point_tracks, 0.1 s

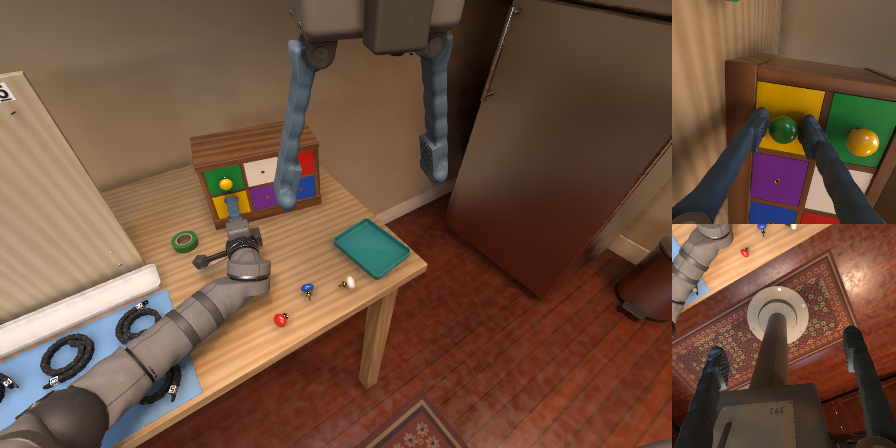R 24 -42 293, 0 71 70, 96 -19 19, 124. L -261 -37 837, -35 -56 75, 0 -80 -60, 34. Camera 1430, 0 -71 -70
0: (372.7, 22.8, 0.209)
1: (281.4, 189.8, 0.279)
2: (435.0, 164.1, 0.307)
10: (239.1, 236.5, 0.748)
11: (230.6, 199.6, 0.821)
12: (234.7, 217.2, 0.854)

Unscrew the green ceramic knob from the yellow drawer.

0: (372.5, 22.8, 0.209)
1: (281.3, 189.8, 0.279)
2: (434.9, 164.1, 0.307)
10: (238.7, 236.9, 0.747)
11: (234.9, 199.8, 0.824)
12: (230.3, 217.7, 0.849)
